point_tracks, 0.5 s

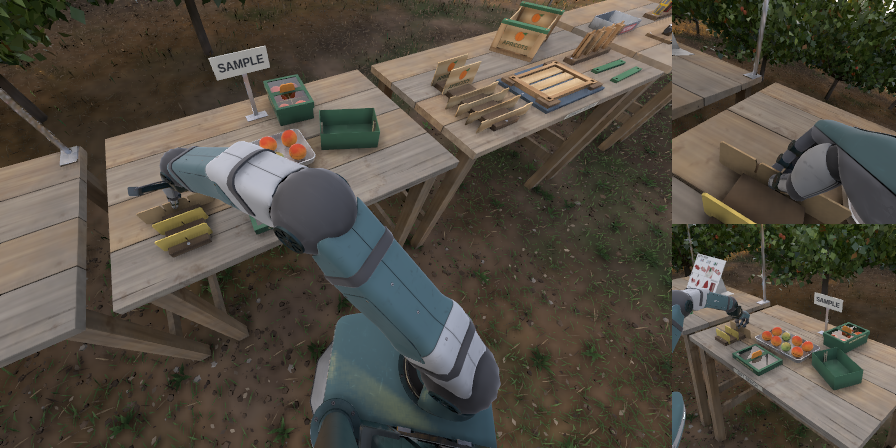R -438 -60 678, -35 65 68, -47 -75 47, 0, tips 16 40 124, 21 54 125, 4 54 126. Base. Camera 594, 0 -54 -84
0: (168.9, 165.5, 0.597)
1: (174.0, 203.7, 0.673)
2: (172.8, 198.5, 0.683)
3: (0.016, 0.040, 0.124)
4: (0.021, 0.054, 0.125)
5: (0.004, 0.054, 0.126)
base: (0.000, 0.000, 0.000)

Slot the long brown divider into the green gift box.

0: (165.0, 160.2, 0.582)
1: (170.7, 199.8, 0.659)
2: (169.5, 194.4, 0.669)
3: (0.016, 0.052, 0.119)
4: (0.020, 0.046, 0.122)
5: (0.004, 0.049, 0.123)
